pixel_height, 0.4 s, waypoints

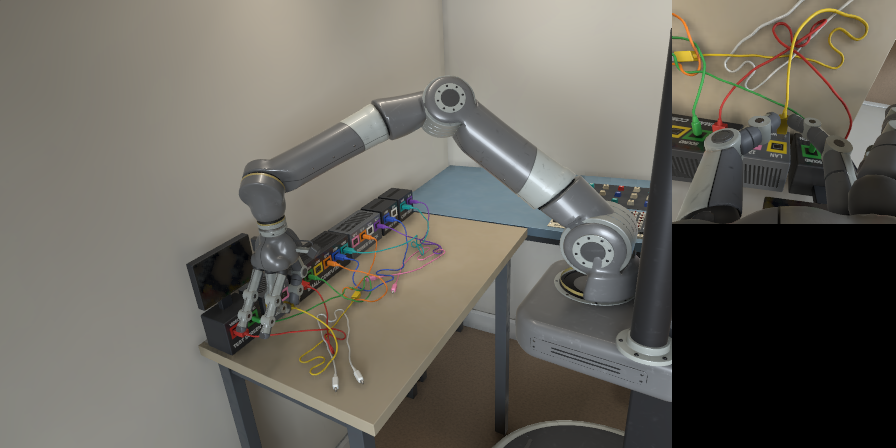R -178 572 928, 2 100 3, -50 3 -87, 8, tips 0 -17 175, 30 126 155, 0 14 178, -30 127 155. Base. Camera 653, -5 40 92, 99 13 0

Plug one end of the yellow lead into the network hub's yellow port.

R285301071498499501492t500530484i500500500m500455471r500499500 B500500500
